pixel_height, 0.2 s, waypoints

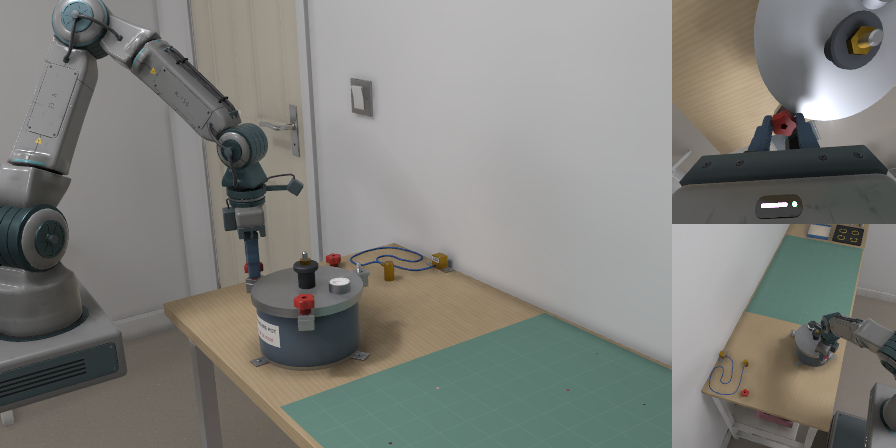R -176 506 1328, 0 100 0, 19 0 -98, 33. Camera 645, -2 31 95, 100 5 0

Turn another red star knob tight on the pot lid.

R252266139500539500494
